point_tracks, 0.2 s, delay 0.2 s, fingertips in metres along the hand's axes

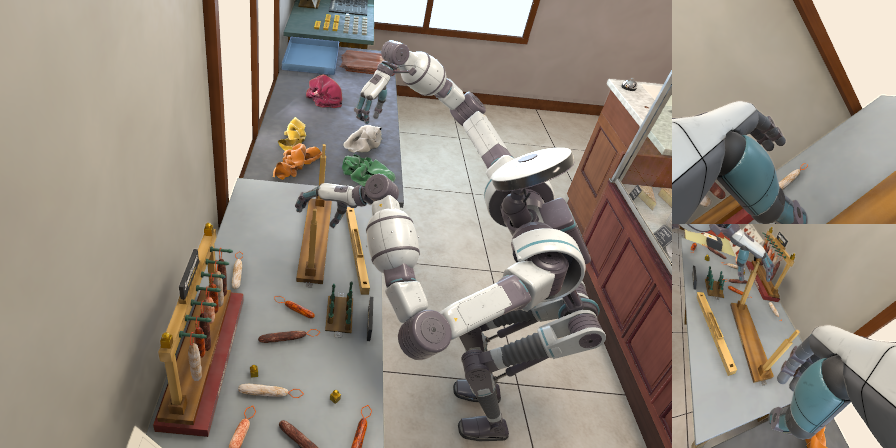R 135 -418 2118, -8 78 62, -74 38 -56, 37, tips 22 29 153, 30 87 155, 6 86 154. L -56 -32 1776, -44 62 65, 86 49 13, 96, tips 21 -2 154, 30 -117 155, 5 -121 155. Base. Camera 1332, 8 -78 -62
0: (373.6, 86.4, 2.043)
1: (374.9, 113.3, 2.134)
2: (364.7, 117.3, 2.102)
3 thumb: (0.022, 0.029, 0.153)
4 index: (0.030, 0.087, 0.155)
5 middle: (0.006, 0.086, 0.154)
10: (334.1, 188.9, 1.698)
11: (333.2, 222.0, 1.783)
12: (302.2, 204.5, 1.768)
13 thumb: (0.021, -0.002, 0.154)
14 index: (0.030, -0.117, 0.155)
15 middle: (0.005, -0.121, 0.155)
base: (0.000, 0.000, 0.000)

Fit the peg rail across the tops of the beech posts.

0: (373.7, 86.4, 2.043)
1: (375.0, 113.3, 2.134)
2: (364.8, 117.2, 2.102)
10: (347.5, 192.6, 1.777)
11: (348.8, 222.7, 1.858)
12: (324.5, 215.6, 1.847)
13 thumb: (0.021, -0.016, 0.154)
14 index: (0.030, -0.099, 0.155)
15 middle: (0.005, -0.103, 0.155)
